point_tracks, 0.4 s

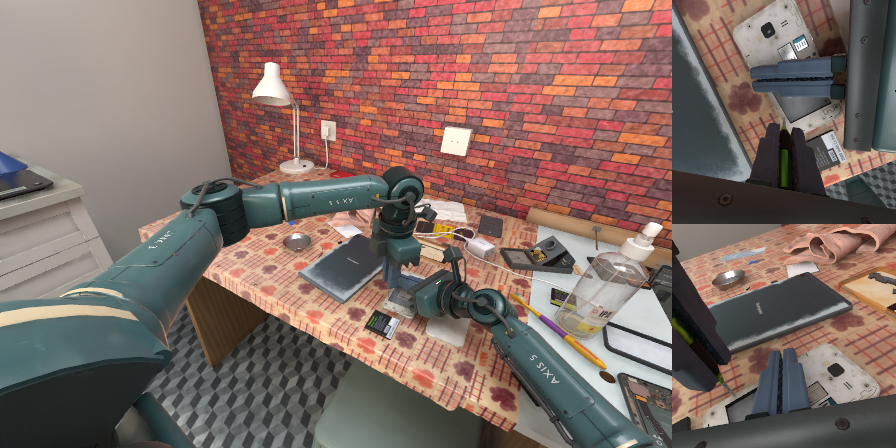R 147 128 635, -54 -8 84, 81 -30 50, 2. L 114 116 583, 1 86 51, 30 49 -82, 11. Base. Head 35 30. Camera 455, 0 -86 -51
0: (445.0, 294.7, 0.535)
1: (395.9, 280.8, 0.630)
2: (402.5, 277.1, 0.641)
10: (394.9, 230.0, 0.522)
11: (392.5, 283.2, 0.570)
12: (385.9, 273.7, 0.596)
base: (0.000, 0.000, 0.000)
head: (0.611, 0.532)

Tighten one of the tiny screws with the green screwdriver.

0: (444.9, 295.4, 0.536)
1: (394.1, 282.5, 0.628)
2: (404.0, 276.8, 0.644)
10: (394.3, 232.6, 0.525)
11: (390.7, 283.7, 0.578)
12: (386.4, 277.4, 0.594)
